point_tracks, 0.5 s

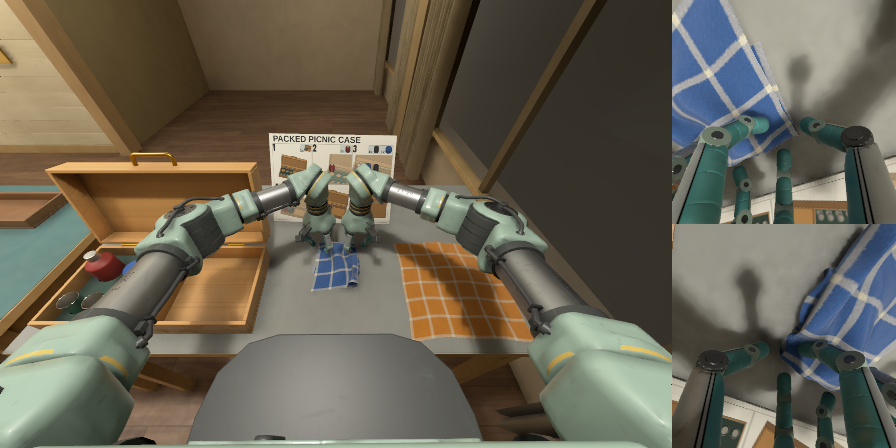R 60 63 725, -4 69 72, -100 -4 -2, 40, tips 0 -28 147, 24 14 147, -25 14 147. L -44 61 726, 4 69 72, -100 2 4, 41, tips 0 29 146, 25 -14 147, -25 -14 147. Base. Head 0 46. Camera 1390, 0 -69 -72
0: (357.5, 216.0, 0.638)
1: (362.7, 242.9, 0.725)
2: (344.1, 242.2, 0.724)
3: (0.000, -0.028, 0.147)
4: (0.024, 0.014, 0.147)
5: (-0.025, 0.014, 0.147)
10: (317.7, 215.5, 0.639)
11: (311.9, 242.1, 0.727)
12: (330.7, 241.8, 0.724)
13: (0.000, 0.029, 0.146)
14: (0.025, -0.014, 0.147)
15: (-0.025, -0.014, 0.147)
base: (0.000, 0.000, 0.000)
head: (-0.007, 0.799)

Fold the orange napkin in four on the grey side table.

0: (359.1, 199.1, 0.593)
1: (365.8, 229.9, 0.680)
2: (343.4, 229.1, 0.679)
3: (0.000, -0.032, 0.147)
4: (0.028, 0.016, 0.147)
5: (-0.028, 0.016, 0.147)
10: (316.6, 198.6, 0.594)
11: (309.5, 229.1, 0.682)
12: (331.7, 228.6, 0.680)
13: (0.000, 0.032, 0.146)
14: (0.027, -0.016, 0.147)
15: (-0.027, -0.016, 0.147)
